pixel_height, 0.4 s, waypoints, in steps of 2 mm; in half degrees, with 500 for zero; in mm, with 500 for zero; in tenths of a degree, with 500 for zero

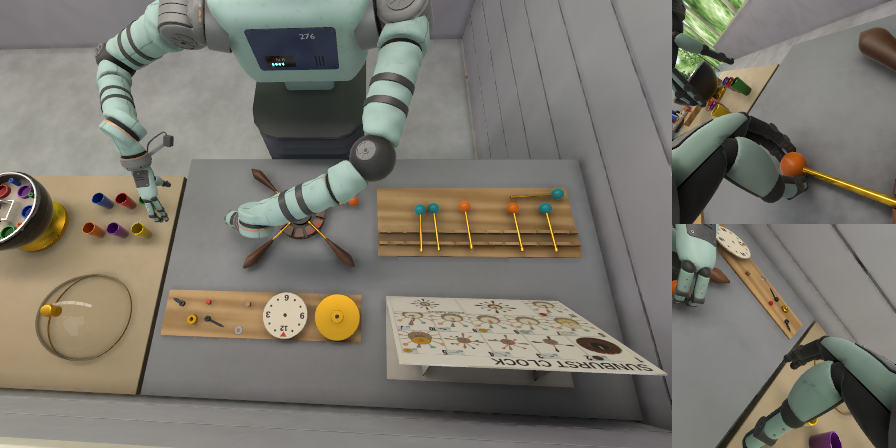R -495 779 371, -1 100 0, 7 0 -100, 81, tips 13 -10 103, 18 89 104, 3 90 105. L -302 858 322, 0 100 0, 93 0 -37, 26, tips 13 -19 104, 21 -57 106, 5 -57 105. Base. Camera 1619, -6 93 36, 100 6 0

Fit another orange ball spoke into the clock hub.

R165200420 L245227380500500500512t500505500i500493500m500493500 B500500500
